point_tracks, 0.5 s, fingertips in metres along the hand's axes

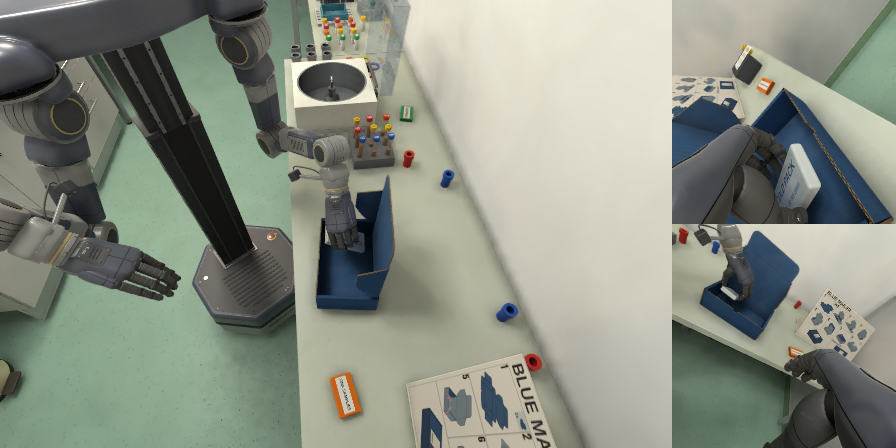R -374 107 639, 9 57 82, 99 3 -13, 96, tips 15 -12 123, 21 106 124, 4 106 125, -12 107 122, -28 104 102. L 13 34 880, 21 53 82, 3 -84 54, 51, tips 16 -9 124, 21 -76 126, 4 -73 125, -12 -67 121, -27 -69 109. Base. Camera 838, 0 -57 -82
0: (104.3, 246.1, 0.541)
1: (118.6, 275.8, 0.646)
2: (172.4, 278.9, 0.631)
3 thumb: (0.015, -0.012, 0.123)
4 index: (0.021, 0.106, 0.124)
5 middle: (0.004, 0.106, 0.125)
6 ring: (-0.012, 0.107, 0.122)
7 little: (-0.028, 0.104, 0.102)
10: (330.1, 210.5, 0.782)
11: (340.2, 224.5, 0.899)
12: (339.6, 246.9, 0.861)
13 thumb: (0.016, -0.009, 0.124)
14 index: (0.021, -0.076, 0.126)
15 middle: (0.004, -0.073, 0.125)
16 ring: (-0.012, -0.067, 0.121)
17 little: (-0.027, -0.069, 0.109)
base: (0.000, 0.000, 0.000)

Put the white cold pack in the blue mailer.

0: (104.4, 246.1, 0.541)
1: (118.8, 275.8, 0.646)
2: (172.5, 278.8, 0.631)
5 middle: (0.004, 0.107, 0.125)
10: (328.8, 214.3, 0.797)
11: (340.7, 229.7, 0.909)
12: (340.3, 247.3, 0.879)
13 thumb: (0.017, -0.035, 0.120)
14 index: (0.020, -0.057, 0.122)
15 middle: (0.005, -0.065, 0.123)
16 ring: (-0.012, -0.068, 0.121)
